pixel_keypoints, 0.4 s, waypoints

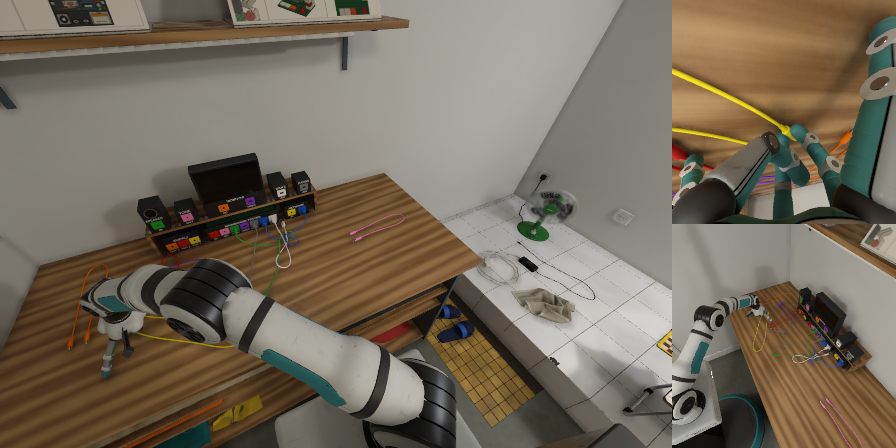R -613 320 785, -33 60 73, -88 -48 0, 24, tips 0 28 100, 112 -36 129, 10 12 148, -11 12 148, -111 -36 129. Base. Camera 783, 0 -73 -68

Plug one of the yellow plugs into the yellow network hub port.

R284633491300658492291652492t500500500i500500500m490496496r509498497l500500500 B500500500
